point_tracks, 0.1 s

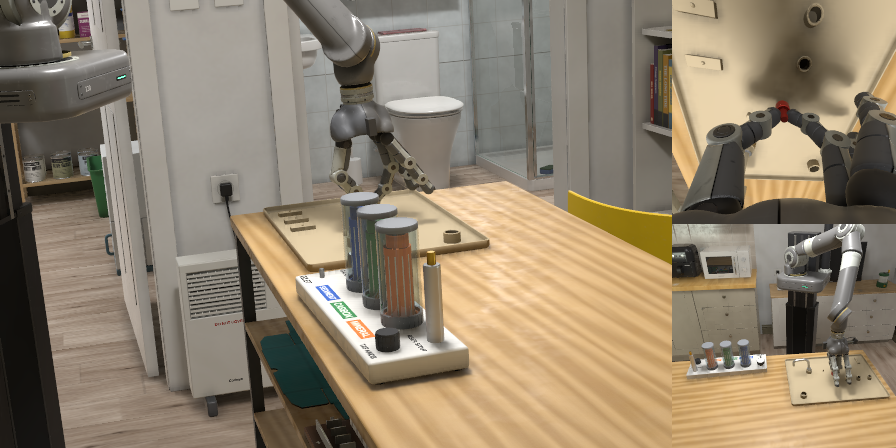R 61 -55 2069, 12 96 27, 94 -20 28, 5, tips 0 -16 175, 30 99 174, 0 13 178, -30 107 171. Base. Camera 534, -7 -97 -25
0: (360.3, 130.0, 2.037)
1: (361.6, 194.8, 2.065)
2: (374.2, 192.2, 2.072)
3: (0.000, -0.016, 0.175)
4: (0.030, 0.099, 0.174)
5: (0.000, 0.013, 0.178)
6: (-0.030, 0.107, 0.171)
base: (0.000, 0.000, 0.000)

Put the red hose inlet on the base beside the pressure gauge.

0: (356.7, 110.0, 2.009)
1: (359.3, 175.7, 2.038)
2: (369.3, 173.6, 2.045)
3: (0.000, -0.004, 0.170)
4: (0.030, 0.096, 0.175)
5: (0.000, -0.007, 0.169)
